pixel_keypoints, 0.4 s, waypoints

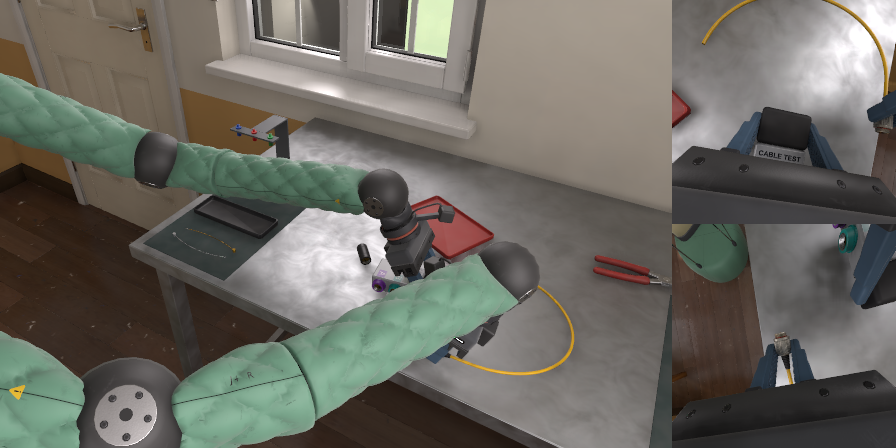R 166 204 870, -32 66 68, 45 -53 72, 20. L 180 117 988, 48 81 35, -40 55 -73, 60. Camera 1578, 0 -80 -60

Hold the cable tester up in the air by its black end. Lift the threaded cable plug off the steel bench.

R627605419578660445586651427 L550460473587553453599519449
